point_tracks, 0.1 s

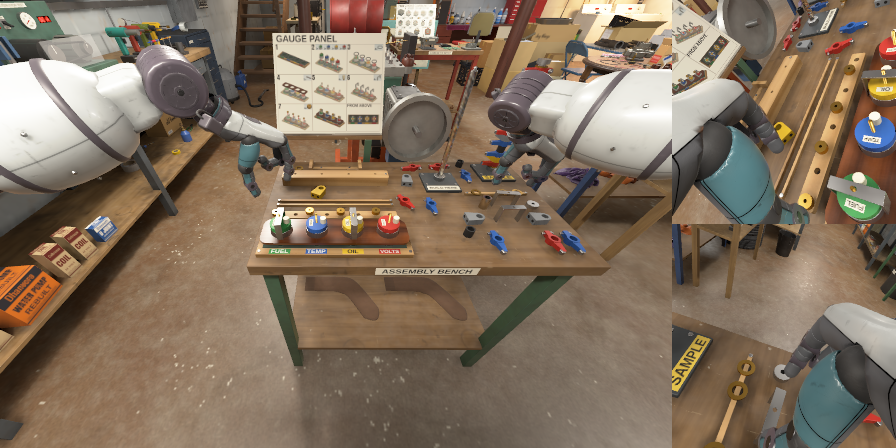R 483 -119 658, 4 57 82, 99 7 -9, 43, tips 22 14 153, 21 101 154, 9 55 92. L -150 -100 572, 0 73 69, -71 49 -51, 43, tips 21 -14 153, 21 -101 155, 9 -54 93. Base. Head 0 43. Camera 452, 0 -73 -68
0: (544.1, 141.0, 0.560)
1: (502.2, 178.3, 0.661)
2: (527.1, 179.5, 0.655)
3: (0.022, 0.014, 0.153)
4: (0.021, 0.101, 0.154)
5: (0.009, 0.055, 0.092)
10: (260.1, 129.5, 0.490)
11: (259.3, 185.8, 0.556)
12: (282.0, 175.2, 0.588)
13: (0.021, -0.014, 0.153)
14: (0.021, -0.101, 0.155)
15: (0.009, -0.054, 0.093)
base: (0.000, 0.000, 0.000)
head: (0.001, 0.750)

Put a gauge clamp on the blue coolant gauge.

0: (540.5, 147.2, 0.570)
1: (500.0, 183.0, 0.671)
2: (524.5, 184.0, 0.665)
3: (0.021, 0.014, 0.153)
10: (259.9, 129.4, 0.489)
11: (259.2, 185.8, 0.555)
12: (281.8, 175.1, 0.588)
